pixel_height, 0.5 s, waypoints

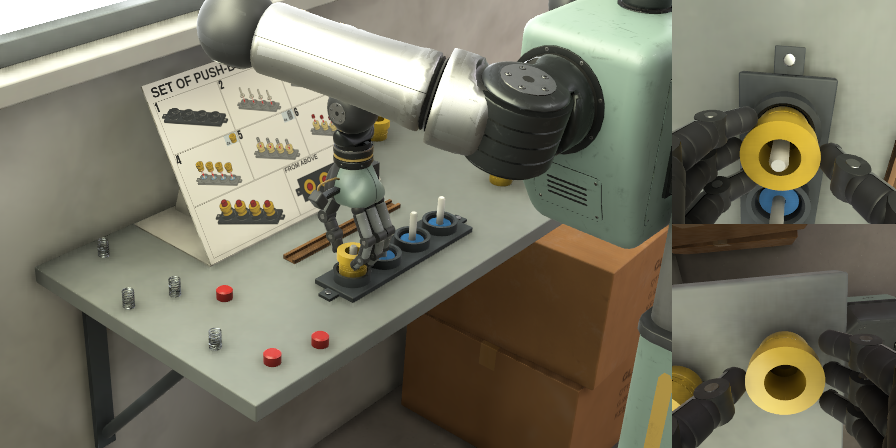R 418 900 1803, 1 100 -1, 74 -2 -67, 48, tips 0 -33 145, 23 31 146, 0 33 147, -23 31 147. L 53 882 1487, 3 100 -5, -74 6 68, 47, tips 0 31 145, 23 -26 146, 0 -34 147, -23 -24 146. Base. Camera 942, 1 49 87, 100 -3 0

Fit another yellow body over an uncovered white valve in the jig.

R551165058500500500482t500511498i500493499m500488498r500493499 L352248061500500500515t500509499i500489500m500492499r500488500 B500500500
